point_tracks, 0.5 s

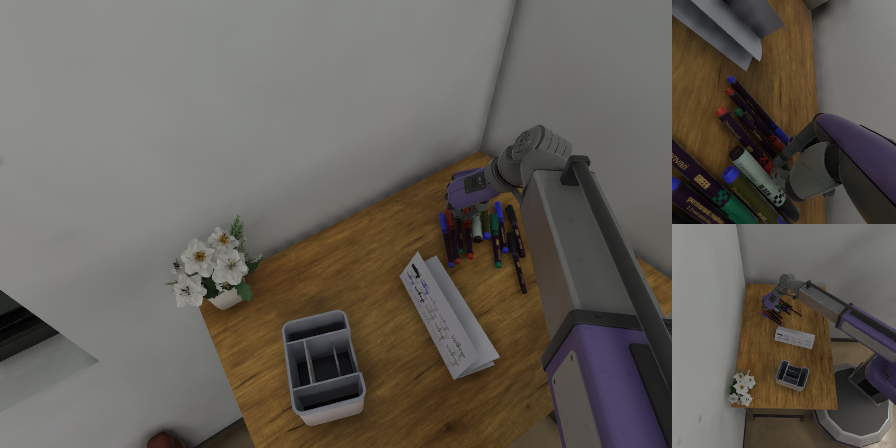R 276 -21 809, 30 36 88, -95 6 29, 0, tips 17 42 122, 22 54 121, 6 37 88, -9 31 78, -18 32 71. Camera 638, -8 -66 -75
0: (465.9, 188.1, 0.703)
1: (470.5, 212.9, 0.806)
2: (460.5, 213.5, 0.812)
3: (0.017, 0.042, 0.122)
4: (0.022, 0.054, 0.121)
5: (0.006, 0.037, 0.088)
6: (-0.009, 0.031, 0.078)
7: (-0.018, 0.032, 0.071)

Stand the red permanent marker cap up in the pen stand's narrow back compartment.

0: (471.7, 190.3, 0.704)
1: (472.9, 215.4, 0.809)
2: (458.7, 215.5, 0.816)
3: (0.014, 0.028, 0.122)
4: (0.016, 0.065, 0.122)
5: (0.006, 0.036, 0.087)
6: (-0.009, 0.032, 0.079)
